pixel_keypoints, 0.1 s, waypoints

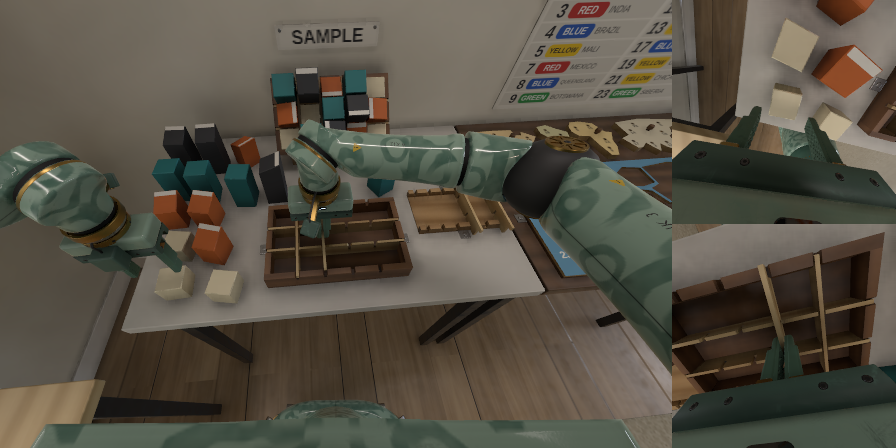R -28 15 563, -1 57 82, -100 7 -6, 4. L -318 75 470, -1 57 82, 99 -11 9, 62. Base. Camera 529, 0 -57 -82

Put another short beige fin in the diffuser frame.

R483460526490514521482516522 L273506502
